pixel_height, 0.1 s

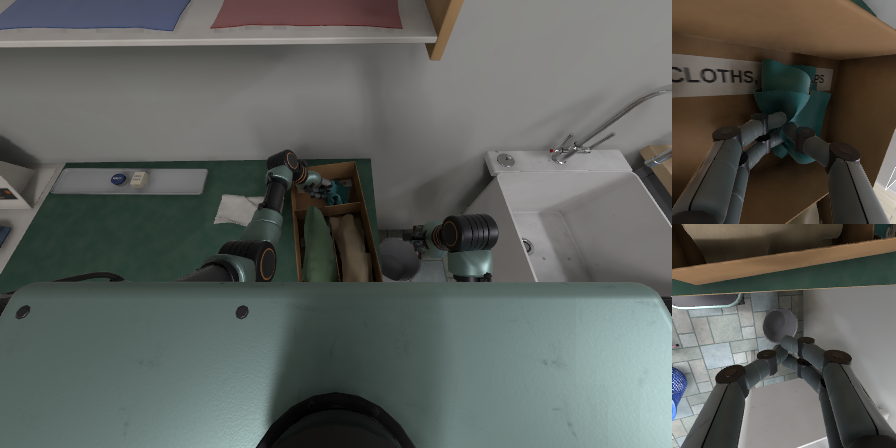R 232 613 213, -5 97 25, 0 -25 97, 0, tips 0 -4 145, 12 5 146, -12 4 146. L -40 729 458, 49 86 13, 86 -50 11, 0, tips 0 7 143, 12 -6 144, -12 -5 147. Base. Head 0 66. Camera 770, 0 91 41, 100 0 0

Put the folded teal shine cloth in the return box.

R416242157500500500501t500502500i500499500m500499499 L323193034501499505500t500481489i500513493m500520489 B500500500
